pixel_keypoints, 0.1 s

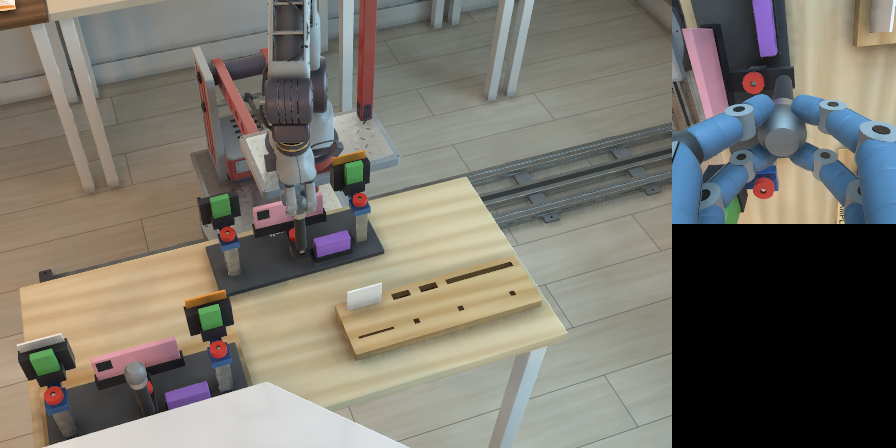R -73 -38 1516, 2 66 75, 26 73 -64, 11, tips 19 -14 146, 18 13 146, -18 10 146, -18 -12 146. Base. Camera 1311, 0 -67 -74

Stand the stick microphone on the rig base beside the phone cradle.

R458402500460464498462475503t499505498i500491497m500493497r500509497 B500500500
